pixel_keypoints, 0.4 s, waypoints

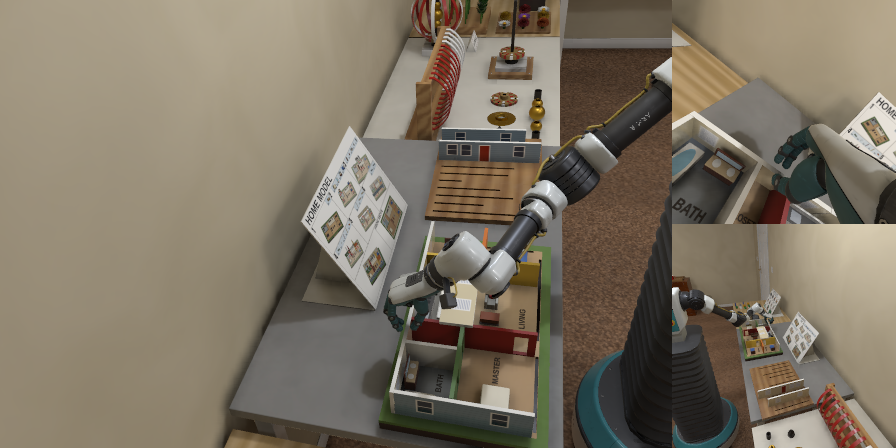R 149 210 1249, 7 79 62, -97 -9 23, 13, tips 16 33 124, 24 61 126, 7 61 125, -10 41 64, -22 40 58. Base. Camera 1078, -12 -77 -62

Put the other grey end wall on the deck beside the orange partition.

R588526545591589545577577554t500500500i500500500m499501501r500500501l500500500 B500500500
